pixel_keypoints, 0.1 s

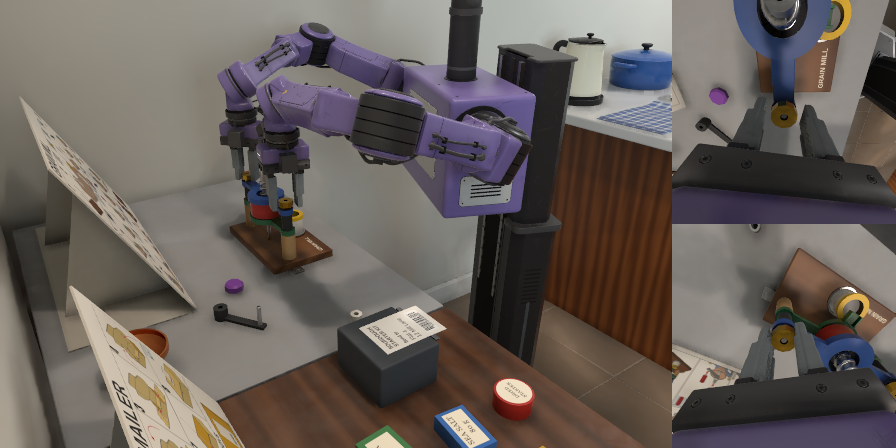R -204 -115 1302, 2 90 44, 95 12 -29, 28. L -103 -46 1156, 1 90 44, 94 -17 31, 42. Base. Camera 613, -2 -90 -44

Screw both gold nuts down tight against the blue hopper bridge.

R406349500407425497415426503 L446380500460458510439472490 B500500500
